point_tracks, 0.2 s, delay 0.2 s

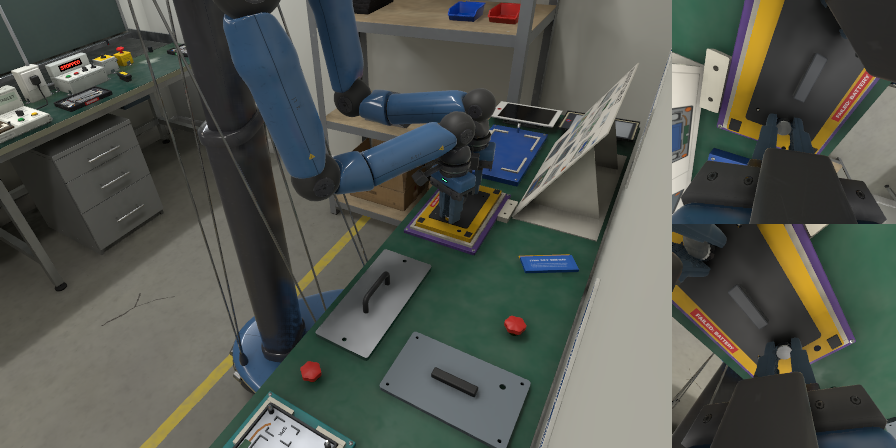R 273 -24 1121, 9 78 61, 54 48 -69, 20. L 346 -96 1204, 9 79 61, -93 -15 33, 20. Base. Camera 1537, -9 -79 -61
0: (452.4, 170.5, 1.047)
1: (443.0, 209.3, 1.135)
2: (454.9, 217.2, 1.107)
10: (473.6, 144.4, 1.131)
11: (461.3, 184.9, 1.211)
12: (477.4, 186.8, 1.197)
base: (0.000, 0.000, 0.000)

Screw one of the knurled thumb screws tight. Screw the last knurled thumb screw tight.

0: (452.2, 170.7, 1.047)
1: (450.2, 209.7, 1.132)
2: (447.6, 217.1, 1.110)
10: (473.4, 144.2, 1.130)
11: (466.3, 182.7, 1.215)
12: (471.9, 188.8, 1.191)
